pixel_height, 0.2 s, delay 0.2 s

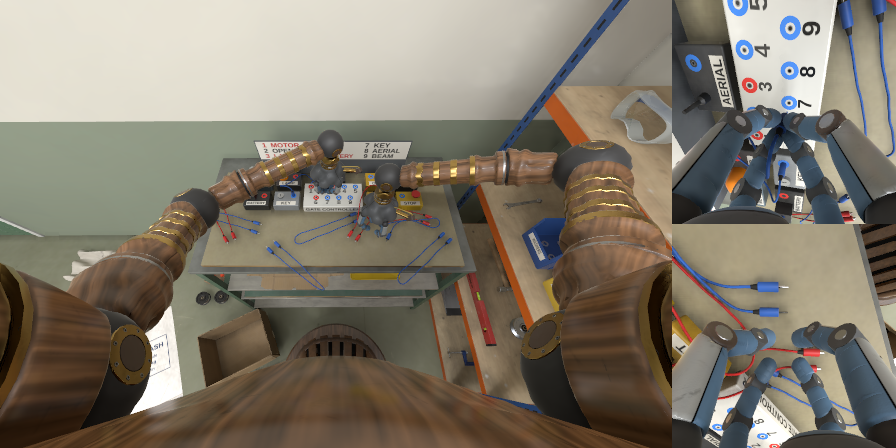R 152 821 462, 0 100 0, -96 0 -27, 35, tips 0 -27 179, 26 0 179, 0 27 179, -27 0 179. L -38 790 620, -7 98 17, 70 17 -69, 6, tips 0 12 179, 17 0 182, -1 -13 179, -9 0 177. Base. Head 0 60. Camera 920, 0 87 50, 100 0 0

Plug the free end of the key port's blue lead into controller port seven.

Rt500500500i500500500m500500500r500500500 L325191107500500500494t500484490i470500481m501525484r520500487 B500500500 E501500
